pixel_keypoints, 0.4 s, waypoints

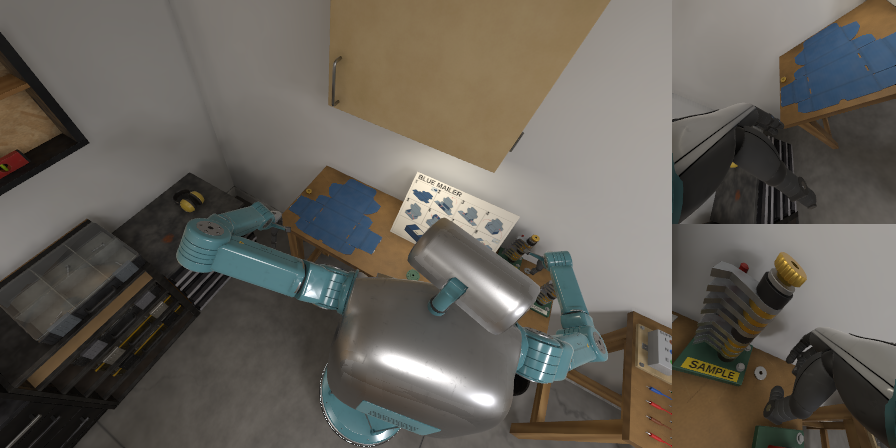R 813 176 1214, -4 57 82, 79 -48 38, 27, tips 16 18 107, 16 76 108, 6 44 74. L -224 39 1126, -5 70 71, -5 71 -70, 96, tips 15 12 123, 21 -106 124, 4 -106 125. Base. Camera 1149, 4 -57 -82

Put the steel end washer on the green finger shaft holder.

R708548541686573538695564538t500500500i500500500m499500500 L437479500 B500500500
